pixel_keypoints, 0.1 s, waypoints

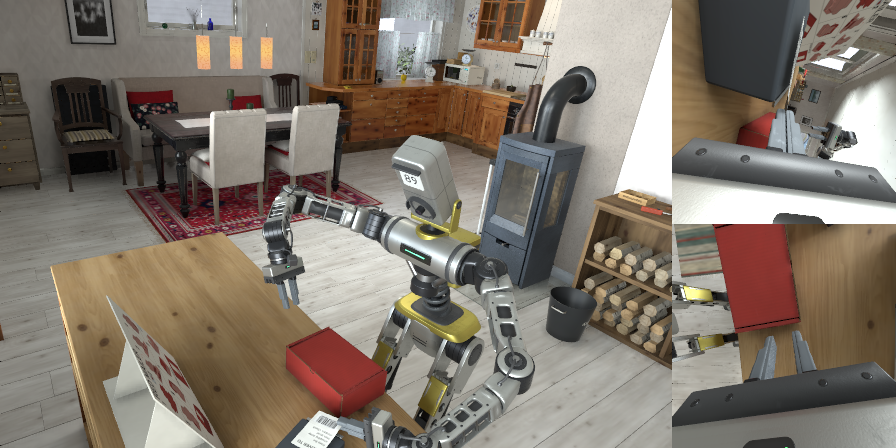R -128 223 1376, 20 97 12, -73 23 -64, 24. L 17 466 1127, -83 -7 55, -12 -95 -30, 0. Base. Camera 1795, 6 -91 -40

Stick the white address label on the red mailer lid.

R445555500 L558797500511766500513781502 B500500500
